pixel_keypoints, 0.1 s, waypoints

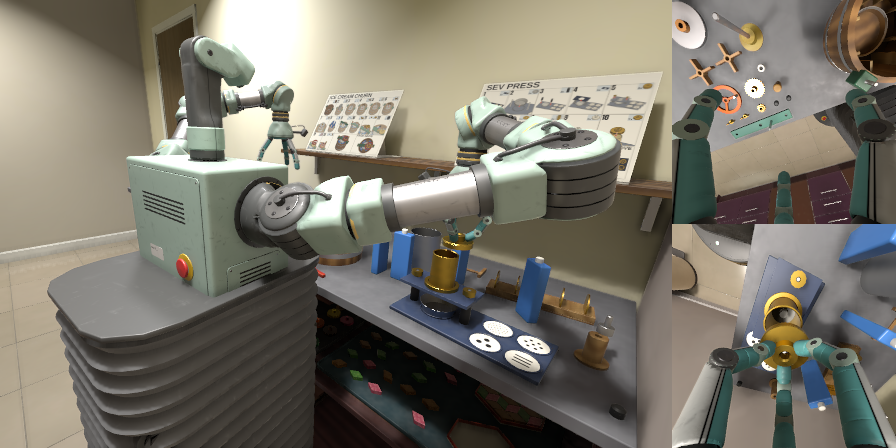R 274 22 681, -4 96 28, 80 -14 58, 22, tips 0 -19 146, 17 11 146, -16 9 146. L -205 -224 1142, -4 96 28, 80 20 -57, 142, tips 0 82 147, 71 -41 147, -71 -41 147. Base. Camera 1213, 4 -96 -28

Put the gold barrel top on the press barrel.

R618444514607524521614521509t500517492i479487488m519491490 L444359500 B500499500
